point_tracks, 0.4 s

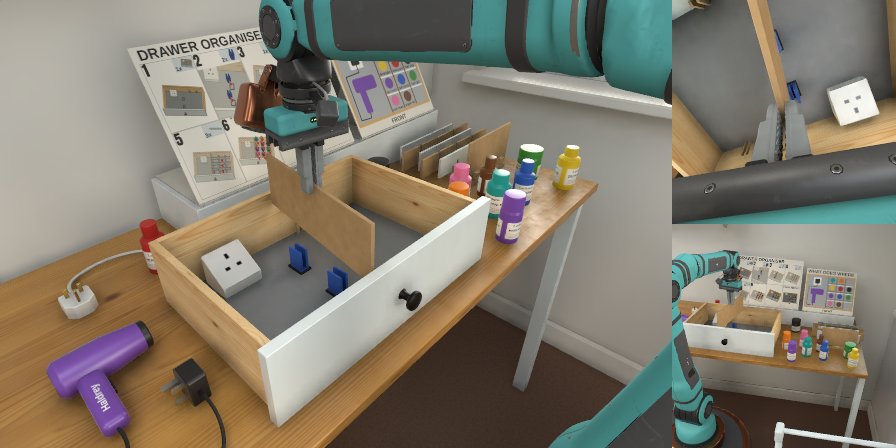R -37 -62 661, 4 85 53, -82 33 -47, 5. Base. Camera 500, -4 -85 -53
0: (305.0, 104.1, 0.597)
1: (317.7, 180.0, 0.667)
2: (303.6, 184.8, 0.655)
base: (0.000, 0.000, 0.000)

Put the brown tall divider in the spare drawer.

0: (308.2, 139.7, 0.625)
1: (318.0, 209.3, 0.694)
2: (308.6, 214.0, 0.683)
